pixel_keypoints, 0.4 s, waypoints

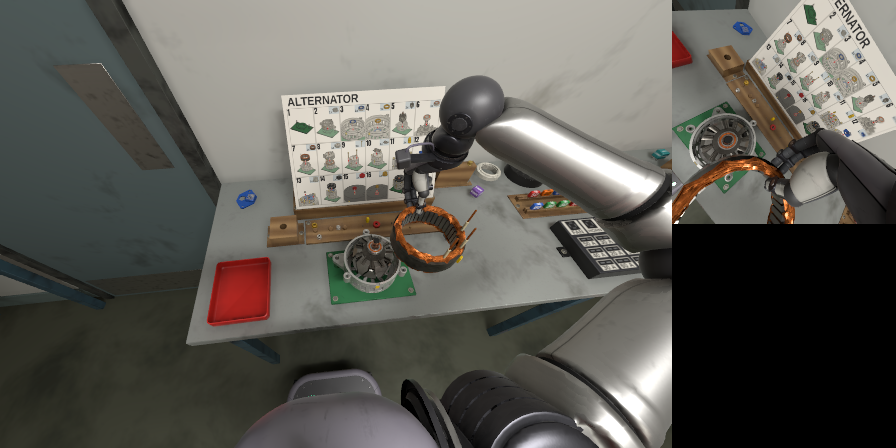R 152 -34 468, 8 87 49, -15 -47 87, 11, tips 11 25 104, 19 48 105, 5 50 105, -8 36 47. Base. Head -6 54. Camera 618, 0 -58 -81

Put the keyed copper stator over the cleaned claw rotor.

R576398604558485607559479581t505535482i497482491m500483491r500500500 B500500500
